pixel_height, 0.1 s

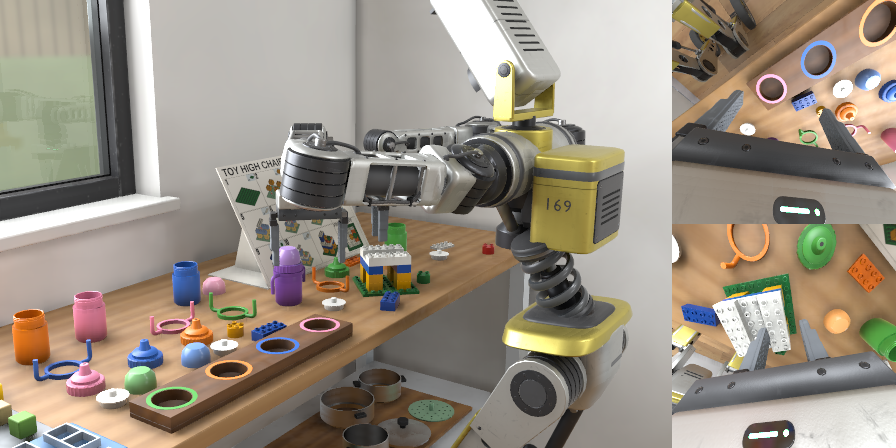R 98 431 1717, 0 100 0, -22 0 98, 43. L -50 375 1326, 0 100 0, -99 0 -17, 107. Base. Camera 545, 0 23 97, 100 0 0

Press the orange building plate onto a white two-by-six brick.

R374230115500485500500 L308256170 B500500500
